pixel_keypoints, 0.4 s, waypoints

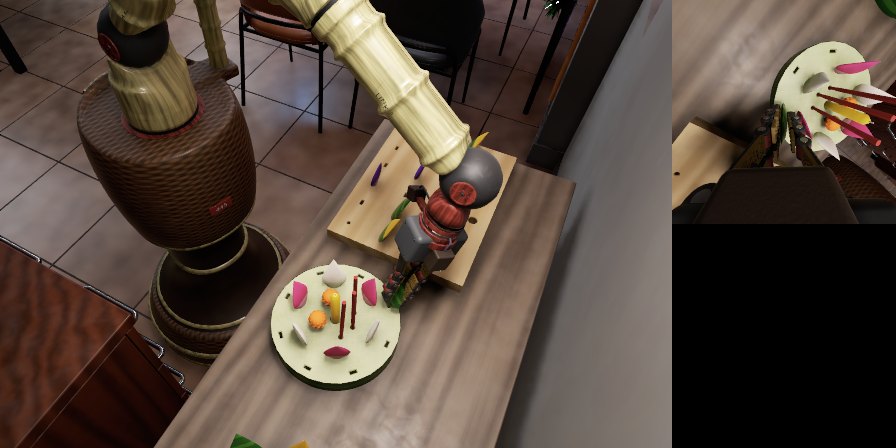R 103 118 840, -28 65 71, -92 5 -40, 11. Base. Camera 1640, -1 -60 -80

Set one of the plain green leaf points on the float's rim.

R584542511563602509551604511 B500500500
